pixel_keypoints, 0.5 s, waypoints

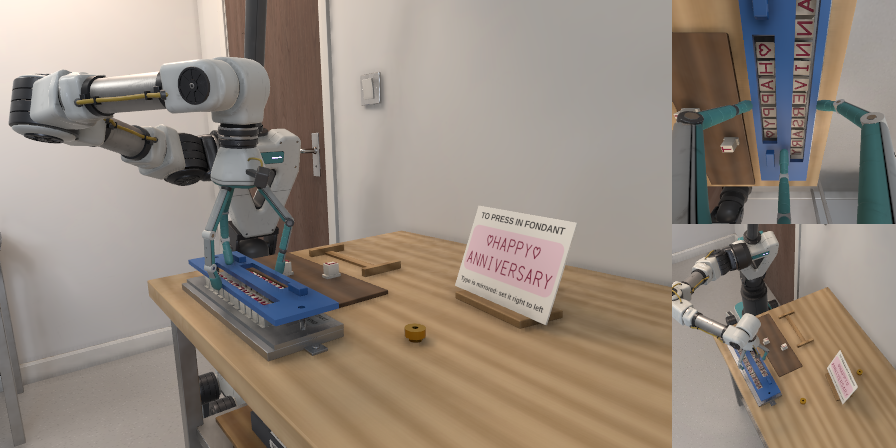R -155 75 769, -4 95 30, -100 -1 -8, 102, tips 0 -59 199, 51 30 199, -46 27 200. Camera 268, -4 -98 -19

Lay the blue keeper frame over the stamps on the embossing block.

R404466505439570503374571504t500505500i495493500m500500500
